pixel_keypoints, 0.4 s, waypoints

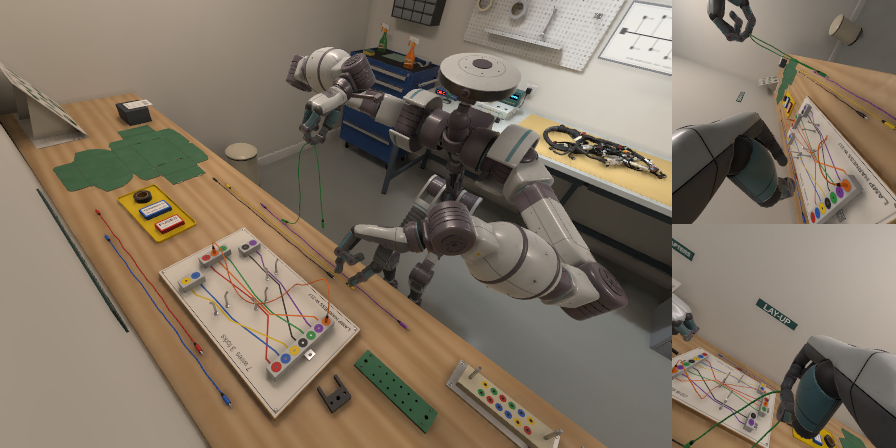R -72 -228 861, -38 84 38, -58 10 -81, 0, tips 24 50 134, 28 64 135, 9 55 78. L 26 114 703, -57 79 22, 71 61 -36, 10, tips 22 -36 153, 23 -80 155, 9 -54 93. Base. Camera 777, 11 -73 -67

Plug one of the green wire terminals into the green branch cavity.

R462278536451341536444339528t504521486i505480486m500500500 L541510501515577501505564501t499500500i500500500m500500500 B500500500
